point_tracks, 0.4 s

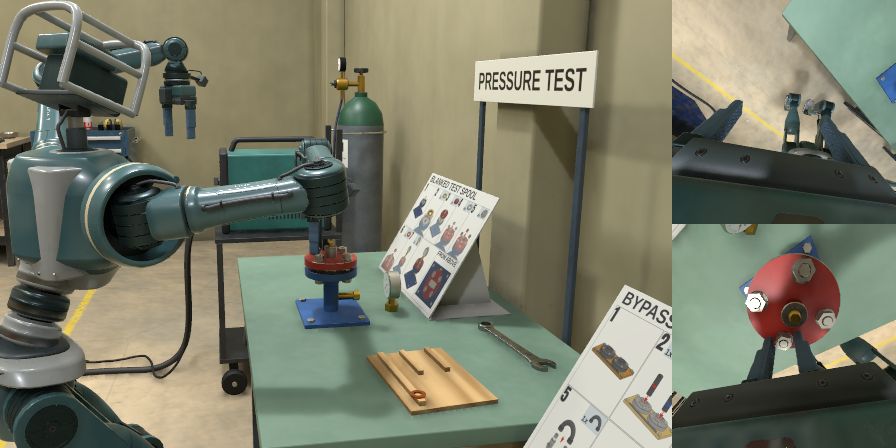R -45 50 1456, 0 98 22, -14 21 -97, 27. L -405 -236 1699, 0 98 21, 65 16 -74, 110. Base. Camera 499, 0 -98 -21
0: (314.5, 192.3, 1.430)
1: (316.5, 243.0, 1.479)
2: (313.0, 248.3, 1.434)
10: (176.4, 84.6, 1.674)
11: (190.9, 133.4, 1.650)
12: (167.2, 130.6, 1.747)
base: (0.000, 0.000, 0.000)

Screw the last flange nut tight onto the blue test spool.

0: (314.7, 192.5, 1.430)
1: (308.1, 243.8, 1.474)
2: (321.5, 247.9, 1.439)
10: (176.4, 84.6, 1.674)
11: (190.9, 133.4, 1.650)
12: (167.2, 130.7, 1.747)
